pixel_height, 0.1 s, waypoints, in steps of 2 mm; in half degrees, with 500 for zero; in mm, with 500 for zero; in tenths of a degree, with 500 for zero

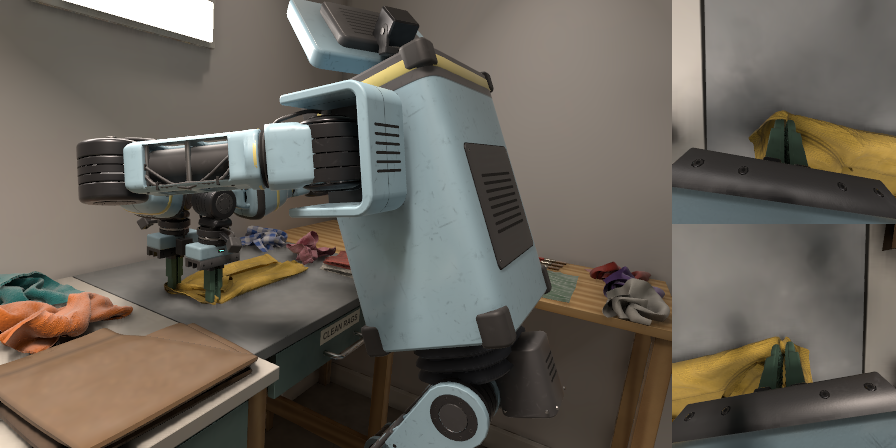R -246 355 899, 1 100 -1, -54 -1 -84, 6. L -355 355 966, 0 100 0, 53 0 85, 3. Base. Camera 1192, 1 19 98, 100 -7 0

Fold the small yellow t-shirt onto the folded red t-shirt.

R213291423500499499499 L174278423500499499501 B500500500
